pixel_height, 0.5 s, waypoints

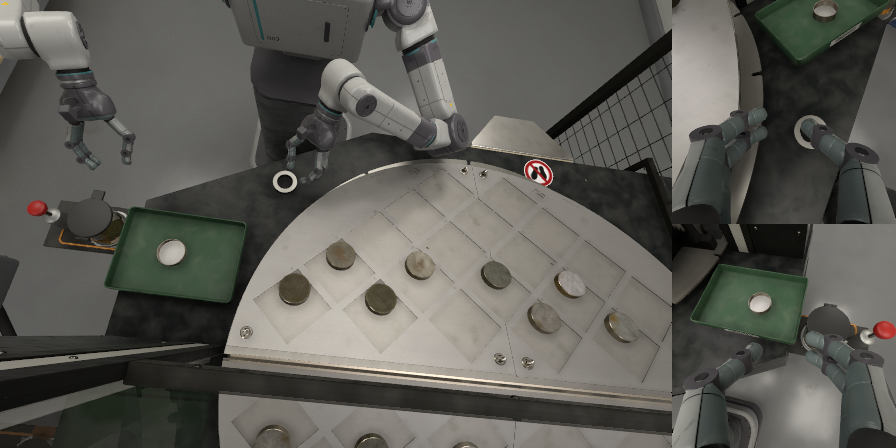R -423 696 362, 10 77 -63, -99 0 -15, 47, tips 0 -33 145, 12 32 146, -12 32 146. L -11 753 385, -38 77 -51, -71 11 69, 38, tips 0 28 146, 12 -27 146, -12 -27 147. Camera 880, 10 94 31, 99 -11 0

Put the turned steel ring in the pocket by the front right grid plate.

R108159183500500500501m500500500 L293171098500499500516t500510500i500490500m500490500
